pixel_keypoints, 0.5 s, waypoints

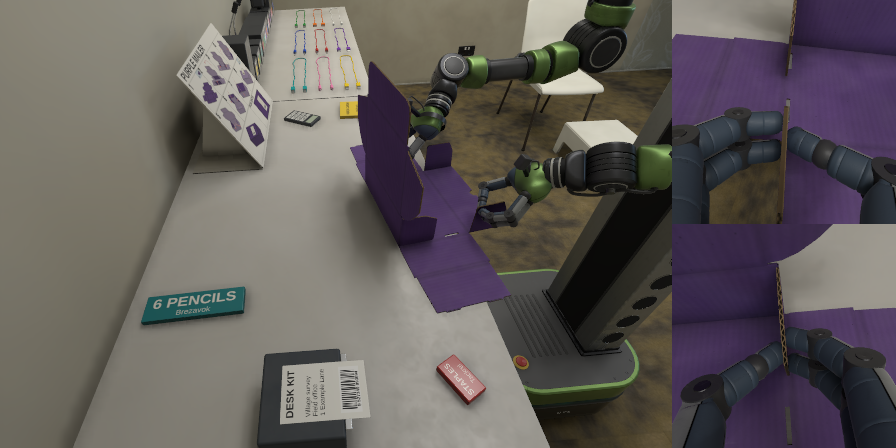R 138 -166 917, -67 64 38, -24 -66 71, 0, tips 0 -6 144, 12 7 146, -12 8 146. L 298 -20 766, -78 57 25, -25 -66 71, 0, tips 0 9 130, 12 -8 132, -12 -8 132. Base. Camera 571, -3 -73 -68

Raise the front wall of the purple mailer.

R591346501556403501553397501t500522487i500478488m500479489 L692432497637482502642491502t500483485i500514490m500513491 B500500500
